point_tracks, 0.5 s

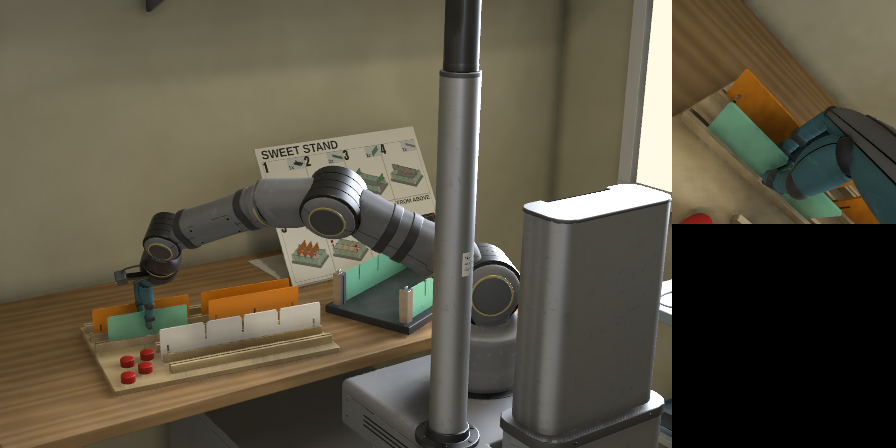R -334 171 1756, -1 95 30, -42 -28 86, 6, tips 13 29 104, 18 47 106, 4 47 106. Base. Camera 1597, 0 -95 -30
0: (142.9, 255.7, 1.720)
1: (148.2, 322.2, 1.745)
2: (144.5, 316.9, 1.767)
3: (0.013, 0.029, 0.104)
4: (0.018, 0.047, 0.106)
5: (0.004, 0.047, 0.106)
base: (0.000, 0.000, 0.000)

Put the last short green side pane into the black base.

0: (142.9, 255.7, 1.720)
1: (147.8, 321.6, 1.748)
2: (144.9, 317.5, 1.765)
3: (0.014, 0.037, 0.103)
4: (0.018, 0.038, 0.105)
5: (0.004, 0.041, 0.105)
